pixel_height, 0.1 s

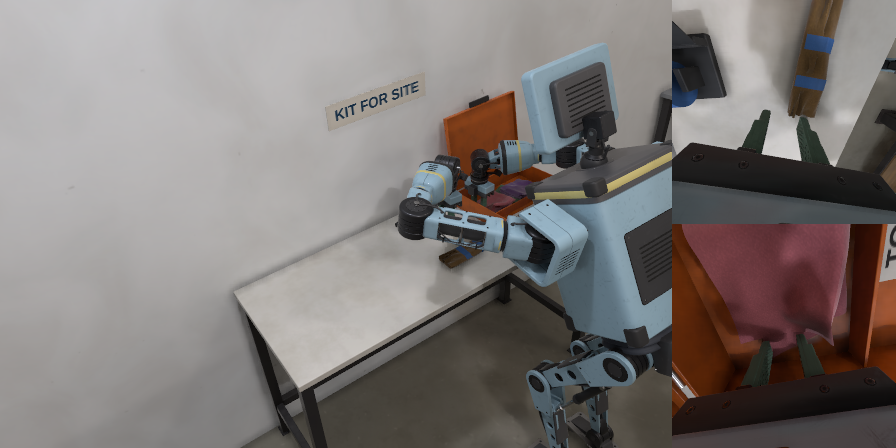R 412 1192 1744, 0 100 -1, 56 0 -83, 34. L 248 1065 1511, -1 100 0, 43 1 -90, 37. Base. Camera 1213, -7 56 82, 99 13 0

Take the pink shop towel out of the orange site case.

R478207019 L446218148 B500500500
